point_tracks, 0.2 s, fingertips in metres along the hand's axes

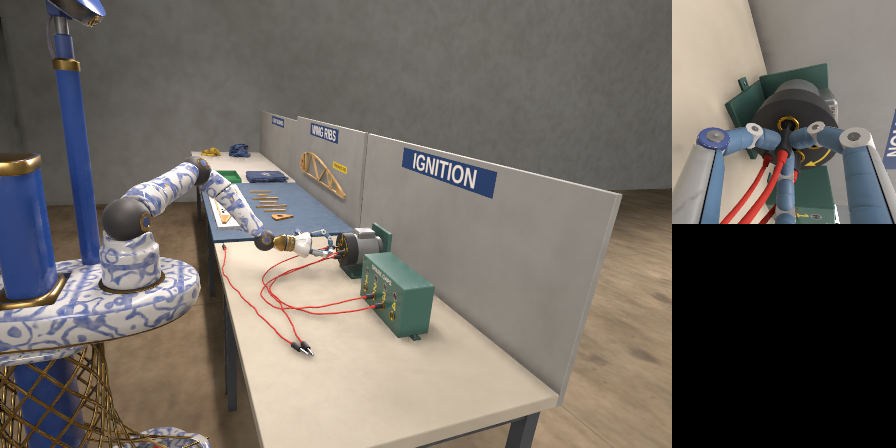R -15 89 1480, 93 13 34, 36 -51 -78, 11, tips 0 -13 132, 13 8 132, -10 8 132. Base. Camera 625, 7 -95 -30
0: (299.9, 243.6, 1.439)
1: (329.5, 249.0, 1.492)
2: (332.4, 245.2, 1.468)
3 thumb: (0.000, -0.013, 0.132)
4 index: (0.013, 0.008, 0.132)
5 middle: (-0.010, 0.008, 0.132)
base: (0.000, 0.000, 0.000)

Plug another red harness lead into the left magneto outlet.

0: (301.3, 243.5, 1.439)
1: (330.5, 249.4, 1.495)
2: (334.1, 244.9, 1.467)
3 thumb: (0.000, 0.010, 0.112)
4 index: (-0.017, -0.009, 0.099)
5 middle: (0.017, -0.010, 0.101)
